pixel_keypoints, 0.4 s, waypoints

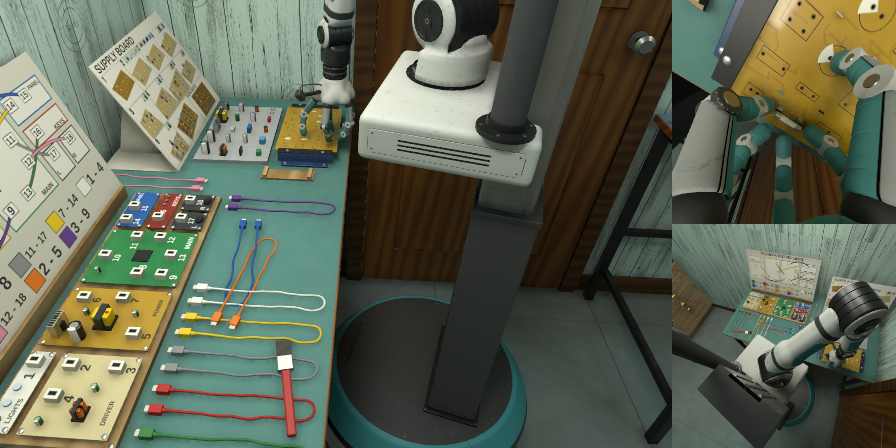R -7 -242 1317, -2 82 57, 37 -52 77, 39, tips 0 -30 147, 74 -24 147, 18 24 147, -14 18 147, -22 -7 147. Base. Camera 1461, 1 -78 -62

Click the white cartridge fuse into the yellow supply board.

R497289497493361499501351495t500501500i500500500m499499500r501500500l500500500
